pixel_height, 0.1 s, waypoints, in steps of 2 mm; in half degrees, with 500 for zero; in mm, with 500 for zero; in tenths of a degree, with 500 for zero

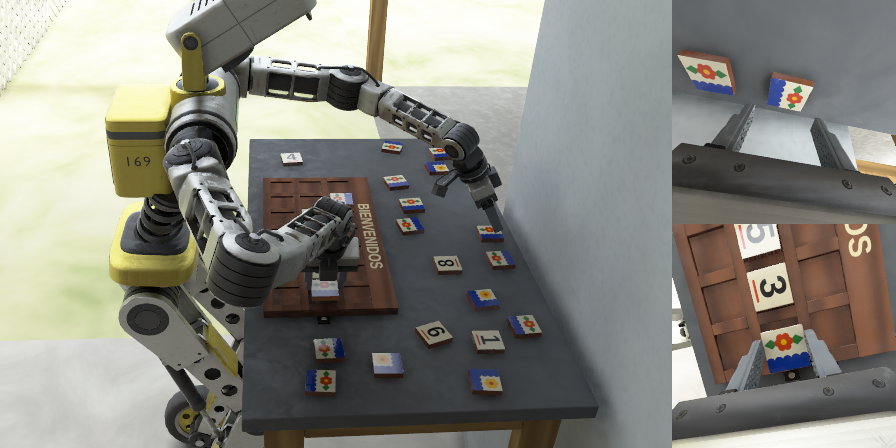R 12 867 1116, -3 93 36, 100 0 7, 50. L 381 865 1369, 46 88 4, -8 0 100, 70. Base. Camera 1740, 2 55 84, 100 -4 0

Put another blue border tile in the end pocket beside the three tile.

R322282435500500500491 L492215437500499501500 B500500500
